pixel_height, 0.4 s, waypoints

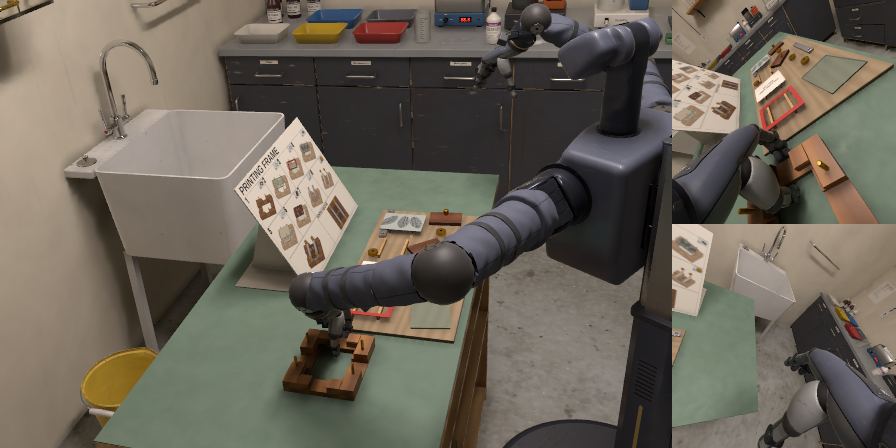R 364 673 1831, 0 100 0, -66 0 76, 96, tips 15 -12 123, 21 106 124, 4 106 125, -13 107 122, -28 104 102. L -71 951 1178, 0 100 0, -26 0 -96, 42, tips 15 -17 125, 25 -74 126, 7 -74 125, -10 -42 57, -22 -41 52. Base. Camera 966, -4 50 87, 100 8 0

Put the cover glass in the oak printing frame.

R494088293 L339339018500500500509t500504500i499494500m500495500r500502507l501502505
